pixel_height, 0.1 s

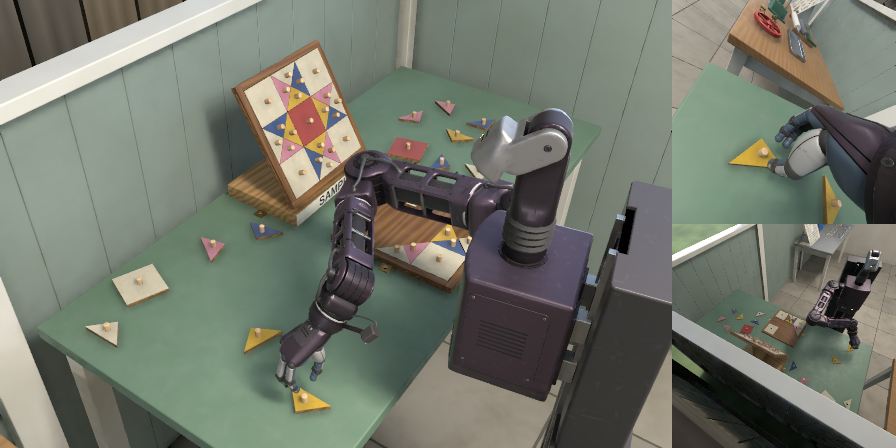R -49 954 760, 1 100 1, -88 1 -48, 23, tips 13 21 105, 20 57 106, 6 57 105, -9 34 55, -18 34 49. Base. Camera 1011, 0 63 78, 100 -1 0

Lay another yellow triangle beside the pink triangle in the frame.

R302386048500498500499t500500500i500500500m500500500r500500500l500500499 B500500500
